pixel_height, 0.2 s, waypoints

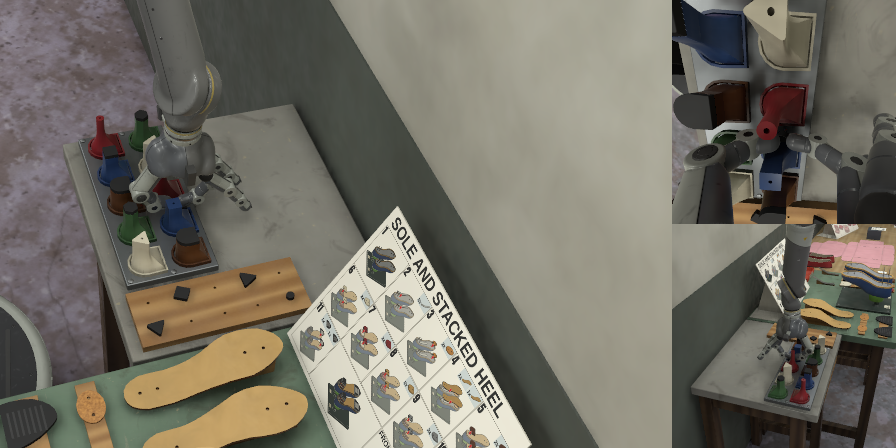R -111 1406 1279, -6 100 3, 93 5 36, 7, tips 0 -17 158, 30 117 164, 0 13 160, -30 117 163. Base. Camera 1437, 9 74 67, 99 -12 0

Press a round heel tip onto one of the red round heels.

R174202036500500500493t500504498i500492506m500494497r500492505
